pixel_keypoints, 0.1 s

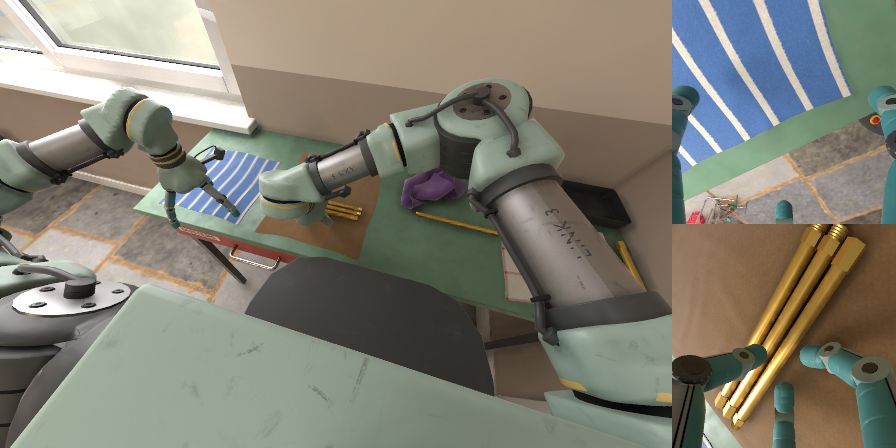R -48 -38 602, 15 5 99, -24 97 -2, 32, tips 0 -25 146, 21 12 146, -21 12 146. L -335 -48 581, 0 56 83, 96 23 -16, 142, tips 0 82 147, 71 -41 147, -71 -41 147. Base. Head 16 56. Camera 1247, 0 -56 -83

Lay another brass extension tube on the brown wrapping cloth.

R475456443489455457483489452t500497500i504502500m496502500 L344419500 B500500500
